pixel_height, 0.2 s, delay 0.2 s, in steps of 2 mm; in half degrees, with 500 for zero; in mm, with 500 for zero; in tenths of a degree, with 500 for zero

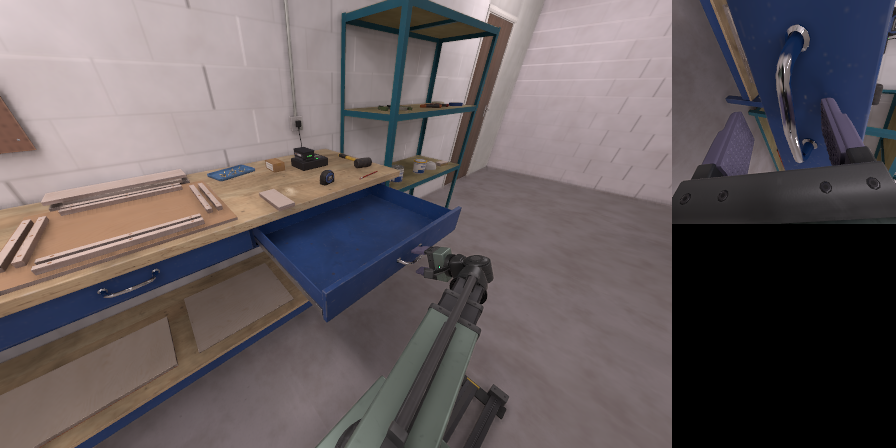R 288 510 595, -58 41 70, -26 -91 32, 66. Base. Camera 1304, 0 52 85, 100 0 0

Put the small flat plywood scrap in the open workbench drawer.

R422262397500500500500
